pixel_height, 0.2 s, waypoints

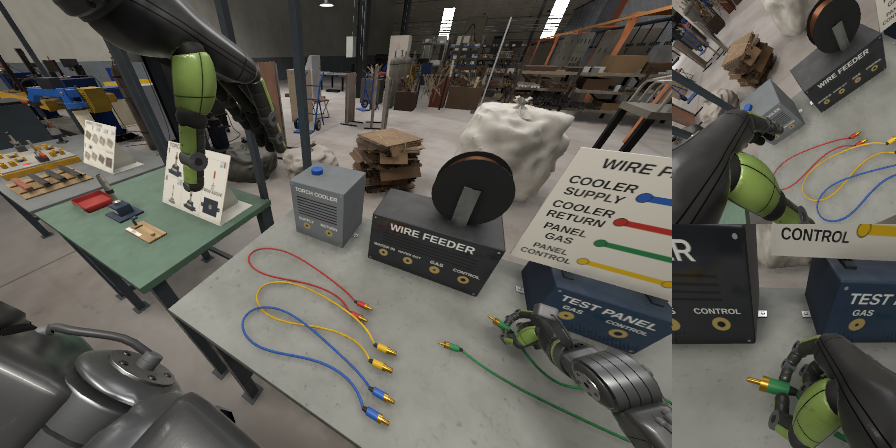R 407 536 277, -34 85 39, 76 0 65, 3, tips 18 34 106, 22 59 108, 6 45 62, -10 43 56, -22 42 51. L -105 93 243, 0 100 0, -47 0 -88, 96, tips 15 12 123, 21 -106 124, 4 -106 125, -13 -107 122, -28 -104 102. Base. Camera 599, 0 61 79, 100 0 0

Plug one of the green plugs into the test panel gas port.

R518332068499518503497t501507497i497492495m500500500r500500500l501499501 B500500500
